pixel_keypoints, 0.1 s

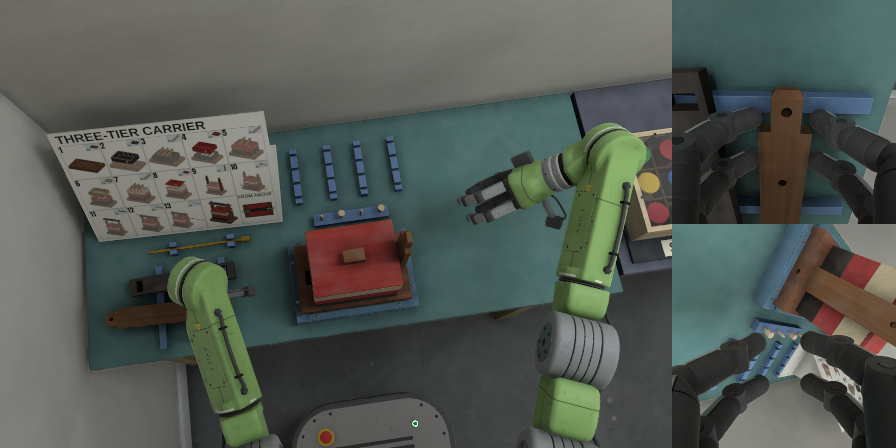R 250 -37 1092, -70 29 65, -53 40 -75, 24, tips 18 -20 147, 18 20 147, -18 20 147, -18 -20 147. L -249 167 1207, -11 28 96, 13 96 -26, 34, tips 18 26 147, 18 -24 146, -18 -28 147, -18 28 147. Base. Camera 1235, -1 -26 -96

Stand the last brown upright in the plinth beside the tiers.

R695435500640461502630475498t500500500i500500500m500500500r500500500 L371610505377637506376611503t500495500i500504500m500500500r500500500 B500500500
